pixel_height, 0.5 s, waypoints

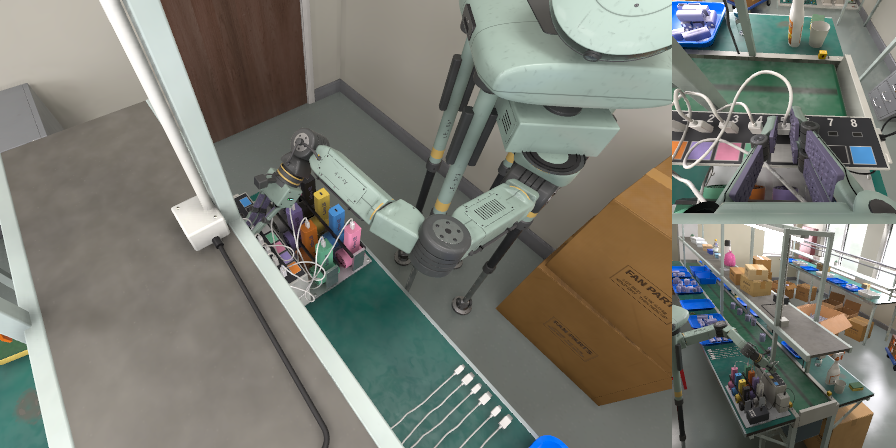R -201 723 503, -59 69 -42, -60 -3 80, 15. Base. Camera 928, 0 82 57, 100 0 0

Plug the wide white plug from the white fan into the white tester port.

R254224204500500500515 B501500500
